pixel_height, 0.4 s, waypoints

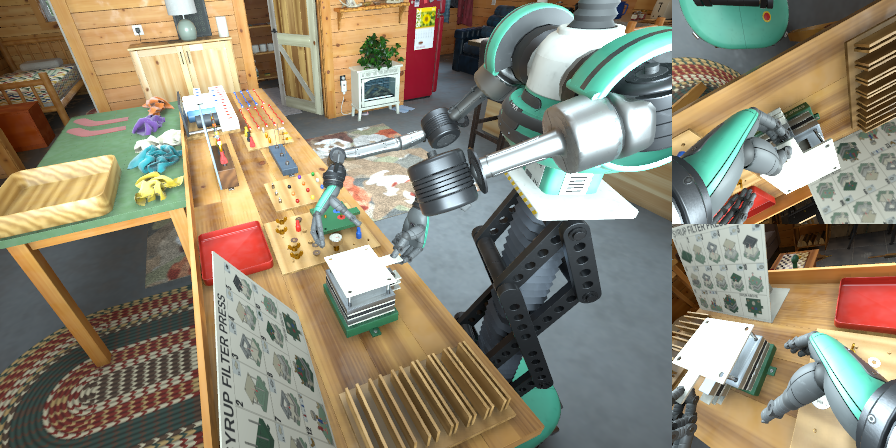R -23 605 804, 47 68 -57, -87 25 -42, 96, tips 15 -12 123, 21 106 124, 4 106 125, -13 107 122, -28 104 102. L 113 594 683, -79 20 -58, -22 -97 -4, 0, tips 17 -44 120, 23 -57 124, 7 -56 123, -10 -43 56, -22 -42 51. Base. Camera 719, -3 58 81, 100 5 0

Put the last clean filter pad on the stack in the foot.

R339231114500502500500t500500500 L393255123500500500501t504465477i496522488m499518488r500500500l500500500 B500500500
